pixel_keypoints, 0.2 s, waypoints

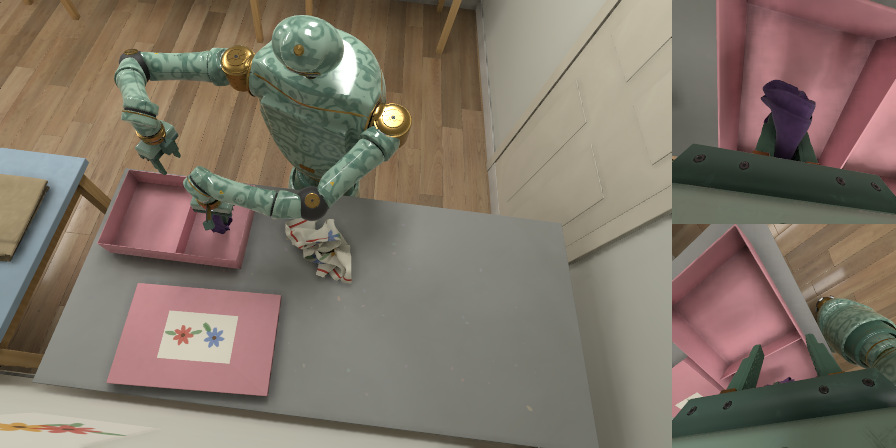R -500 -186 1090, -7 43 90, 41 -81 42, 59. L -360 -17 1137, -5 42 90, -99 -13 0, 19. Base. Camera 1112, 5 -42 -90

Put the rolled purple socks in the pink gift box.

R319368500 L376470528381495525390498525 B500500500
